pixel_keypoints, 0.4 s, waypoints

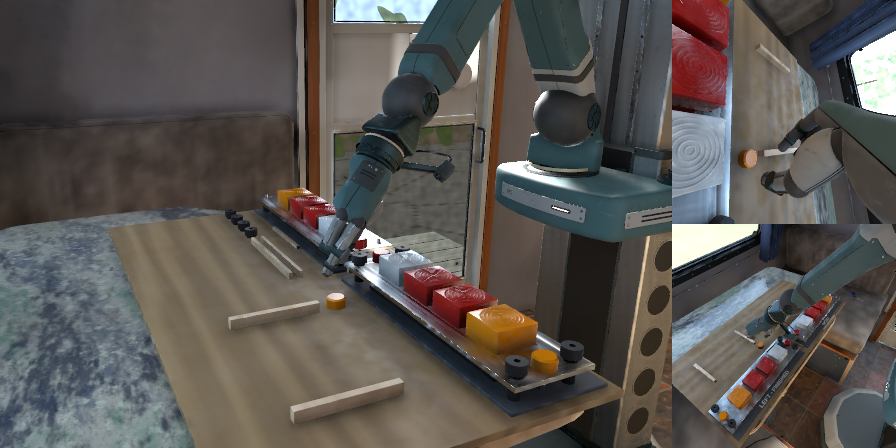R 0 48 813, -36 84 40, -34 28 -90, 20, tips 16 22 125, 15 71 126, 7 43 74. Base. Camera 681, 0 -95 -30

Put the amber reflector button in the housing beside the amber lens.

R534492515504597513494614513t500500500i500500500m500501499 B500500500
